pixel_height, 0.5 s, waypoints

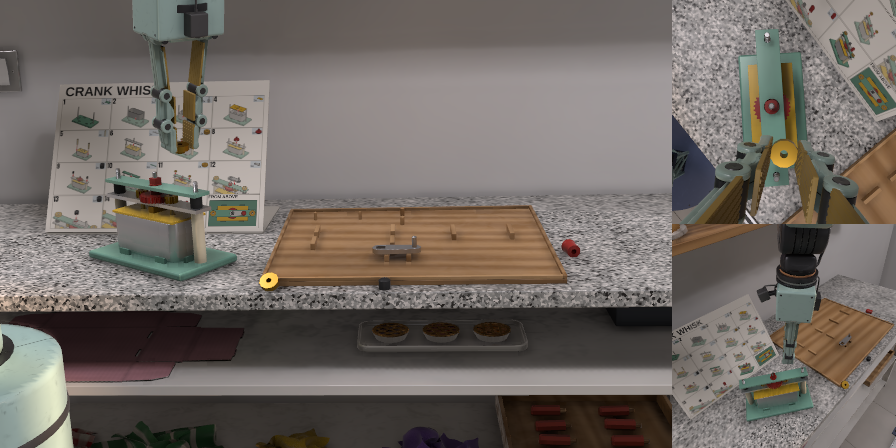R -262 269 1523, -9 99 13, 77 -1 64, 27. Base. Camera 492, -1 27 96, 100 3 0

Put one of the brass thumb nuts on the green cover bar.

R132139205491472493473 B500500500
